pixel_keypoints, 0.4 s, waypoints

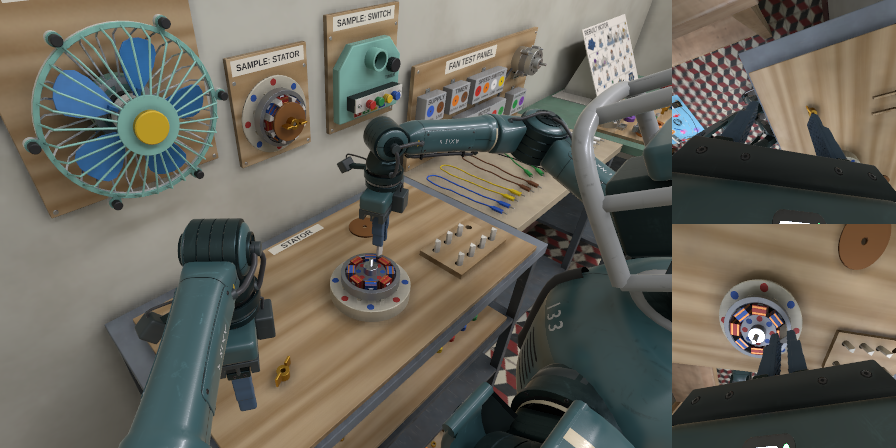R 86 25 845, 1 81 59, 43 -54 73, 10. L -117 193 558, 1 81 59, -21 -58 79, 70. Base. Camera 642, -1 -81 -59

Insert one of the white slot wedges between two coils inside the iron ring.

R545447506540529510544520501 L395625500 B500500500
